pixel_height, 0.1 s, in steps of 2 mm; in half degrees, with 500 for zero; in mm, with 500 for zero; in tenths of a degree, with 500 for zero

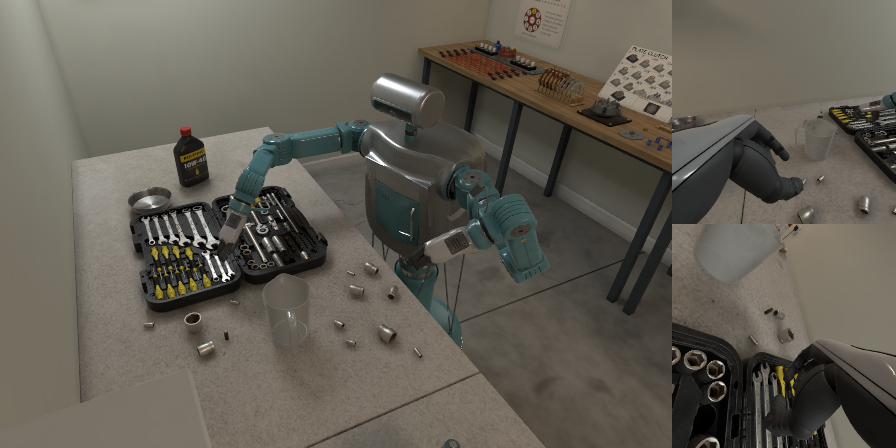R -309 878 1083, -28 96 2, -27 -6 -96, 13, tips 17 27 106, 18 66 108, 6 43 74. L 186 665 815, -35 79 50, 82 0 58, 17, tips 15 -24 124, 15 -70 126, 7 -43 74. Base. Camera 1807, 0 57 82, 100 -1 0

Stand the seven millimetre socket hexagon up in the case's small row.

R226265463504499518499t500501500i500498499m500500499 L418258571500500500499t500500500i500501500m500500500
